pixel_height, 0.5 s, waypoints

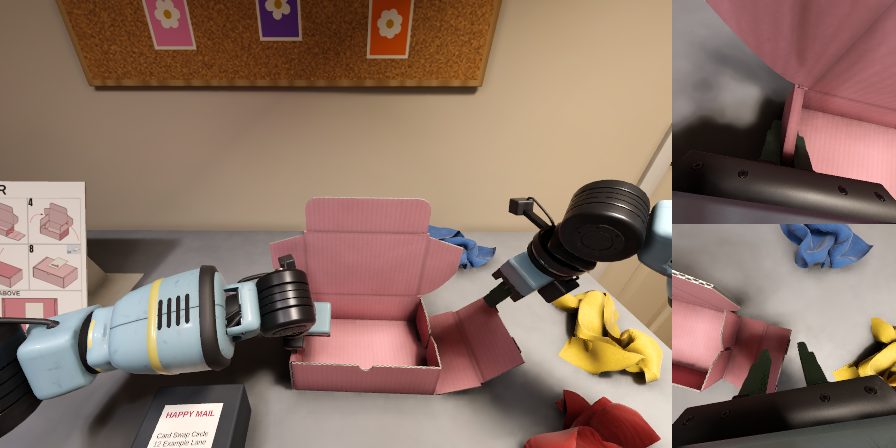R 280 360 363, -8 92 38, 90 -10 43, 38. L -63 465 378, 1 86 51, 100 1 -3, 10. Base. Head 0 31. Camera 486, 0 52 85, 100 0 0

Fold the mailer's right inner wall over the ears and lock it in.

R523309081514553514503 L302331009502499501499 B500500500
